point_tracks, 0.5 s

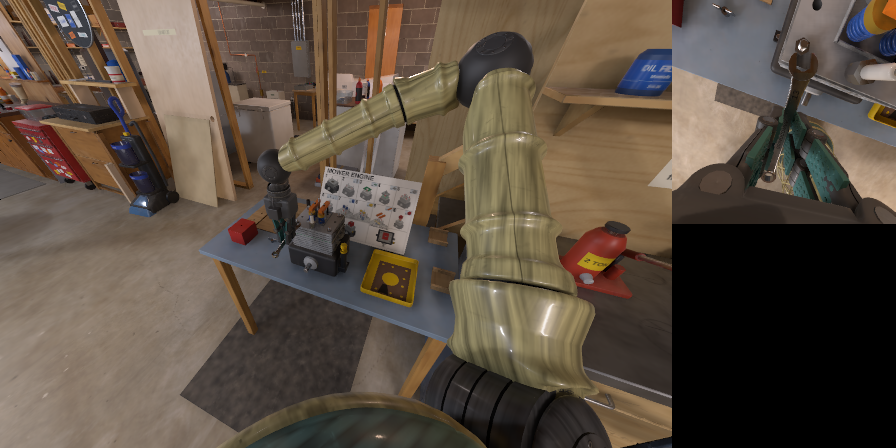R -157 35 717, 0 79 61, 95 19 -25, 13. Base. Head -32 38. Camera 682, 0 -79 -62
0: (280.3, 202.1, 0.643)
1: (281.2, 232.8, 0.721)
2: (290.5, 234.9, 0.713)
base: (0.000, 0.000, 0.000)
head: (-0.560, 0.663)

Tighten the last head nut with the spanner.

0: (279.3, 201.4, 0.649)
1: (282.2, 232.2, 0.725)
2: (287.8, 233.5, 0.720)
head: (-0.557, 0.662)
